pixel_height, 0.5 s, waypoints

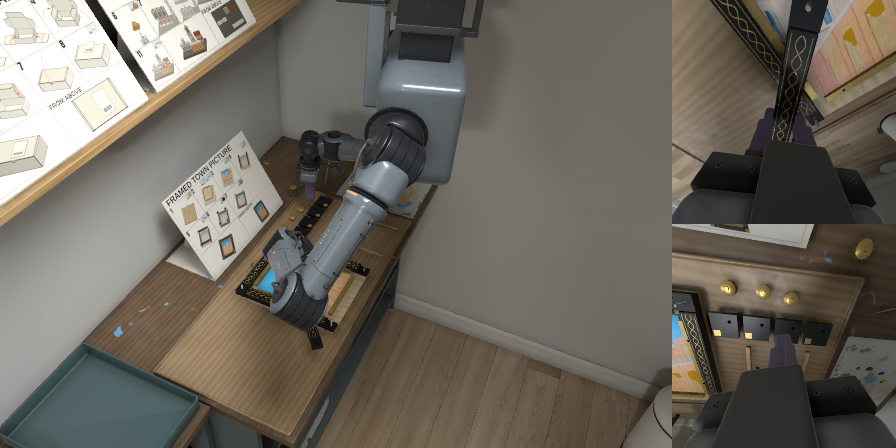R -62 1267 1523, 0 100 0, 14 0 99, 0. L -61 1273 1042, 0 100 0, 96 0 28, 29. Base. Camera 1370, 1 68 74, 100 -2 0

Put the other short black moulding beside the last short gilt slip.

R309194103 L339285096500566500471 B500500500
